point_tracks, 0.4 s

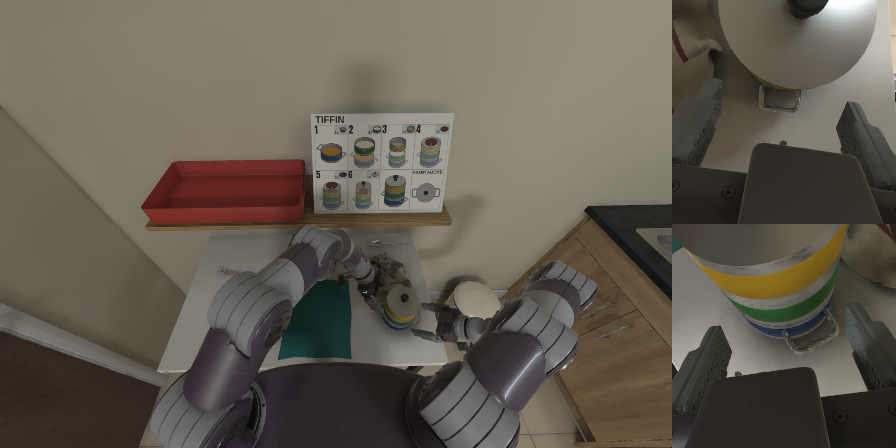R 293 328 861, -68 10 73, 52 -63 58, 94. L 155 249 862, 48 68 55, -26 71 -65, 94. Base. Head 0 48. Camera 944, 0 -67 -74
0: (456.2, 324.9, 0.774)
1: (414.7, 332.8, 0.828)
2: (425.4, 304.6, 0.894)
10: (365.5, 275.4, 0.796)
11: (377.5, 310.7, 0.825)
12: (382.4, 280.9, 0.899)
base: (0.000, 0.000, 0.000)
head: (-0.001, 0.838)

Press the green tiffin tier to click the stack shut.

0: (453.2, 316.0, 0.797)
1: (415.0, 330.3, 0.841)
2: (420.4, 300.5, 0.912)
10: (362.4, 281.9, 0.846)
11: (376.8, 316.0, 0.862)
12: (383.5, 287.5, 0.935)
